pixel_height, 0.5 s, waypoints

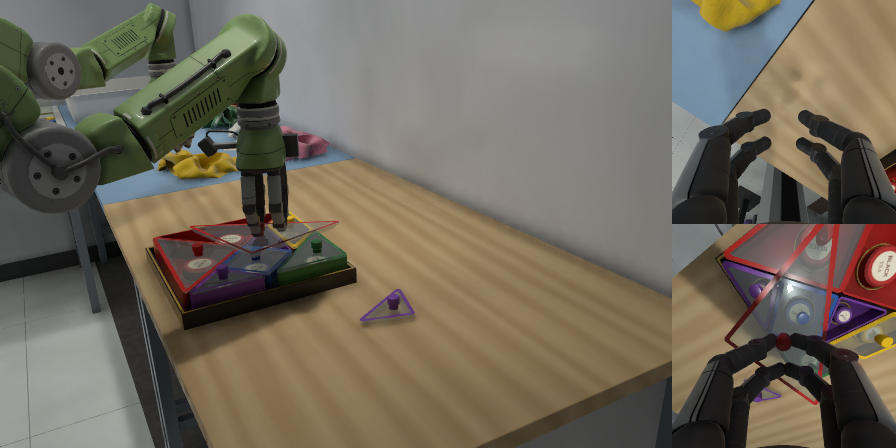R -117 326 849, 0 100 -1, 4 1 100, 11, tips 18 -14 146, 18 14 146, -18 5 143, -18 -5 143. L -382 309 1341, 0 100 0, 91 0 -41, 30, tips 18 23 146, 18 -23 146, -18 -23 147, -18 23 147. Base. Camera 444, -2 36 93, 100 5 0

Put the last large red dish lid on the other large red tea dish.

R240198114501453501489t500516492i500476488m500485492r500515492 L173143134500500500501t500500500i500500500m500500500r500500500 B500500500
